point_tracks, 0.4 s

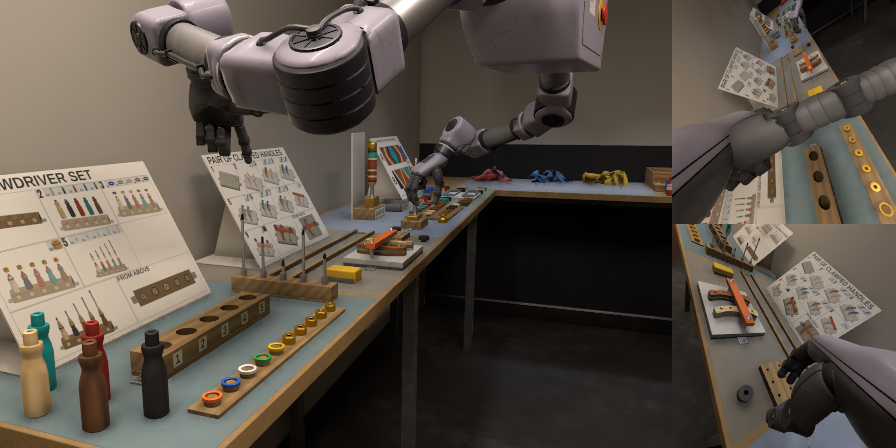R 259 -67 1680, 0 98 18, -97 4 -25, 42, tips 15 18 124, 23 75 126, 5 76 125, -11 40 66, -27 37 60. L -170 -89 920, 0 100 0, -2 0 -100, 76, tips 122 -1 32, 30 -143 97, 5 -40 64, -11 -38 59, -27 -36 55. Base. Camera 1196, 0 -98 -18
0: (425.9, 158.0, 1.659)
1: (434.6, 199.3, 1.688)
2: (414.5, 200.0, 1.673)
3: (0.015, 0.018, 0.124)
4: (0.023, 0.075, 0.126)
5: (0.005, 0.076, 0.125)
6: (-0.011, 0.040, 0.066)
7: (-0.027, 0.037, 0.060)
10: (226.9, 90.6, 0.920)
11: (220.6, 163.6, 0.872)
12: (233.3, 169.2, 0.968)
13: (0.122, -0.001, 0.032)
14: (0.030, -0.143, 0.097)
15: (0.005, -0.040, 0.064)
16: (-0.011, -0.038, 0.059)
17: (-0.027, -0.036, 0.055)
base: (0.000, 0.000, 0.000)

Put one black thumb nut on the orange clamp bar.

0: (425.3, 159.3, 1.640)
1: (432.7, 200.6, 1.677)
2: (415.8, 202.3, 1.645)
6: (-0.012, 0.041, 0.065)
10: (226.9, 90.6, 0.919)
11: (220.7, 163.6, 0.872)
12: (233.3, 169.2, 0.968)
14: (0.031, -0.143, 0.097)
16: (-0.011, -0.037, 0.059)
17: (-0.027, -0.035, 0.055)
